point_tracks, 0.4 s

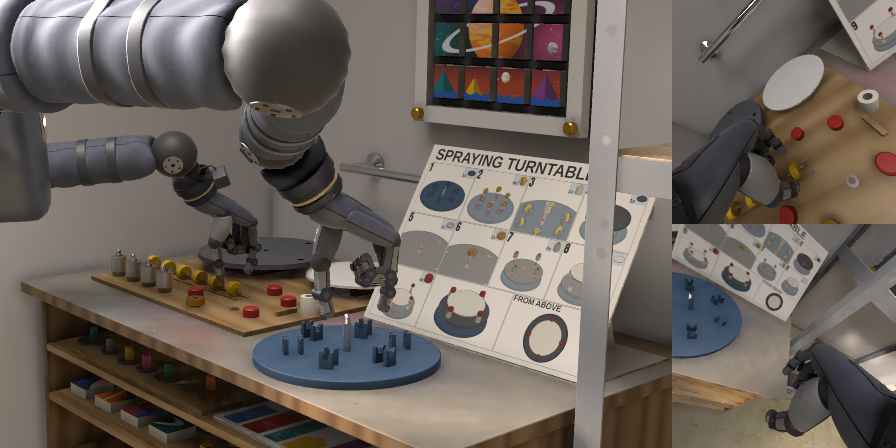R 22 88 1209, -1 98 19, 90 -7 44, 36, tips 15 12 124, 15 81 125, 6 44 74, -10 40 66, -21 39 60. L -167 73 1792, -1 98 18, -76 11 -64, 24, tips 15 -20 125, 15 -74 125, 6 -43 74, -10 -40 66, -21 -39 60. Base. Camera 461, 1 -98 -18
0: (356.8, 195.8, 1.186)
1: (332.6, 305.2, 1.197)
2: (377.3, 299.9, 1.221)
3: (0.015, 0.012, 0.124)
4: (0.015, 0.081, 0.125)
5: (0.006, 0.044, 0.074)
6: (-0.010, 0.040, 0.066)
7: (-0.021, 0.039, 0.060)
10: (233.6, 195.5, 1.771)
11: (222.7, 269.4, 1.778)
12: (244.6, 265.8, 1.807)
13: (0.015, -0.020, 0.125)
14: (0.015, -0.074, 0.125)
15: (0.006, -0.043, 0.074)
16: (-0.010, -0.040, 0.066)
17: (-0.021, -0.039, 0.060)
base: (0.000, 0.000, 0.000)

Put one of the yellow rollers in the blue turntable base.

0: (356.8, 195.6, 1.186)
1: (332.4, 305.0, 1.197)
2: (377.4, 299.7, 1.221)
4: (0.015, 0.082, 0.125)
10: (231.8, 205.8, 1.776)
11: (221.0, 279.3, 1.784)
12: (242.8, 275.7, 1.811)
13: (0.015, -0.019, 0.124)
15: (0.006, -0.043, 0.075)
